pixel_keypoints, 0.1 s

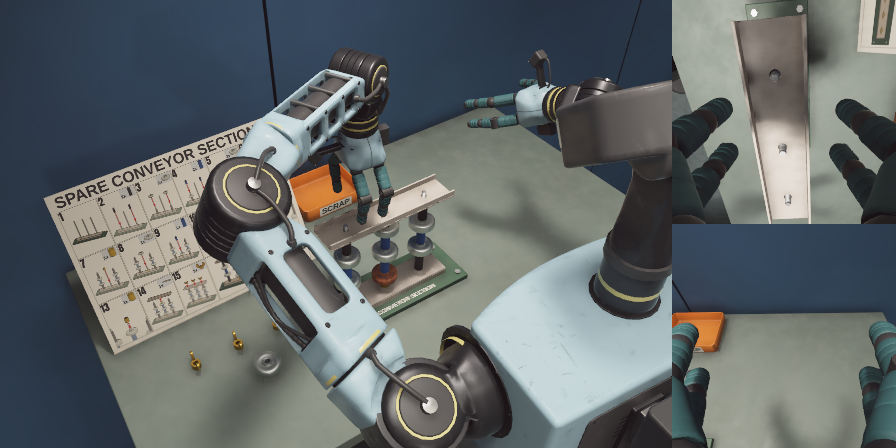R 305 -224 1196, -45 -19 87, 85 -37 37, 112, tips 19 -66 131, 19 66 131, -19 66 131, -19 -66 131. L 38 -44 1045, 3 74 67, -44 -60 67, 69, tips 18 43 131, 19 -43 131, -19 -43 131, -19 43 131. Base. Camera 941, -4 -73 -68

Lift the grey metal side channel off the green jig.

R710321500635335500688303500t500500500i500500500m500500500r500500500 L547363519530431518562476519t500500500i500500500m500500500r500500500 B500500500
